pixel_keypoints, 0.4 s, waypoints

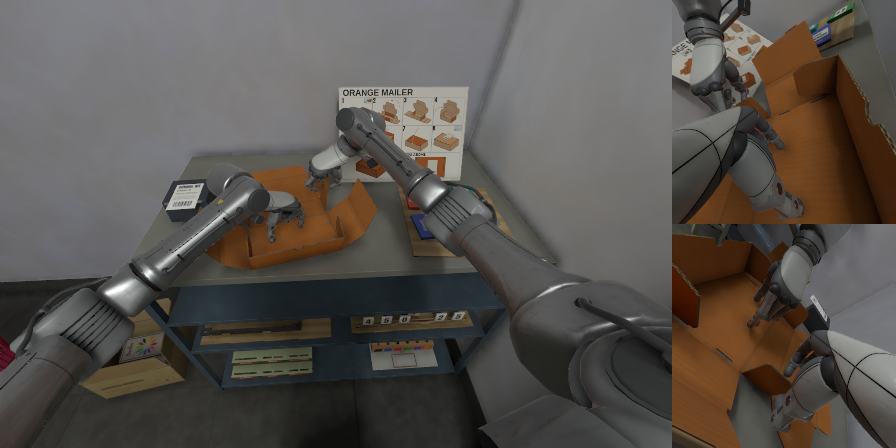R -37 -107 857, -8 53 84, -97 17 -20, 17, tips 16 28 122, 17 74 124, 7 47 81, -11 43 71. L -130 18 782, 1 71 70, -75 47 -46, 52, tips 10 0 133, 15 -88 135, 7 -47 79, -11 -43 70. Base. Head -19 44. Camera 1410, 0 -72 -69

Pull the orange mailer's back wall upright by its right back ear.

R489408511492449509483450511t500503500i500497500m500500501r500500500 L448466518442526512465506517t500496501i501490500m500500500r500500499 B500500500 E501500
